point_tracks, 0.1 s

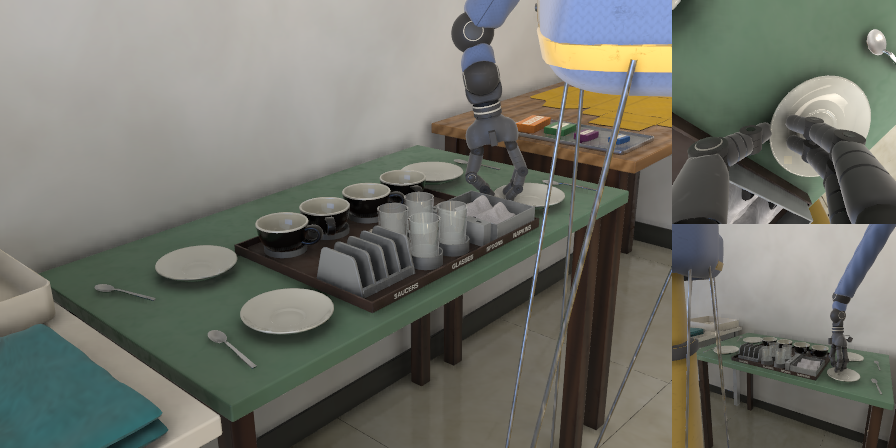R 372 -73 1735, 24 91 33, 97 -19 -18, 17, tips 0 -26 177, 15 11 176, -15 14 178. Base. Camera 618, -5 -93 -37
0: (491.9, 139.6, 1.695)
1: (492.9, 192.0, 1.739)
2: (509.4, 188.8, 1.732)
3: (0.000, -0.026, 0.177)
4: (0.015, 0.011, 0.176)
5: (-0.015, 0.014, 0.178)
base: (0.000, 0.000, 0.000)

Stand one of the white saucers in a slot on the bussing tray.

0: (492.0, 139.9, 1.694)
1: (496.0, 191.6, 1.737)
2: (505.2, 190.0, 1.733)
3: (0.000, -0.001, 0.167)
4: (0.015, -0.001, 0.171)
5: (-0.015, -0.008, 0.169)
